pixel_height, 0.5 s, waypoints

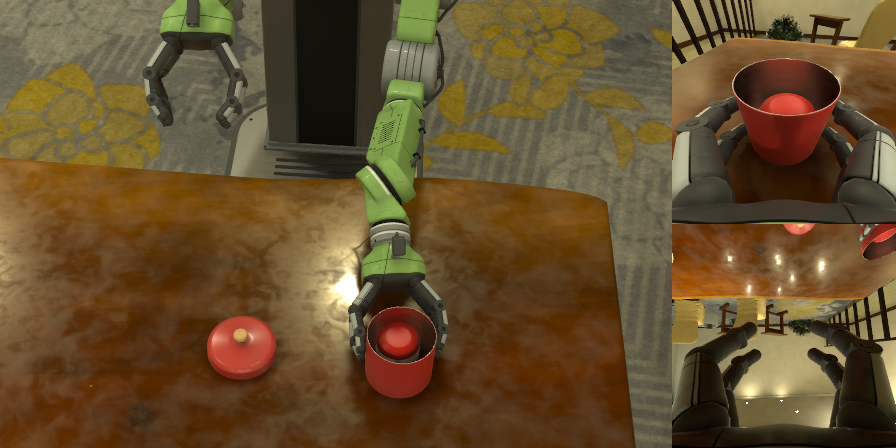R -172 958 1002, -2 58 -82, 100 0 -3, 59, tips 18 -37 146, 18 37 146, -18 37 147, -18 -37 146. L 101 1274 863, 6 31 -95, -100 0 -7, 92, tips 18 56 147, 18 -53 147, -18 -51 147, -18 53 147. Camera 1317, 1 76 65, 100 -1 0

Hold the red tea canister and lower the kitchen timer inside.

R194113359500500500501t500500500i500500500m500500500r500500500 L399345042500500500520t500511500i500488500m500487500r500512500
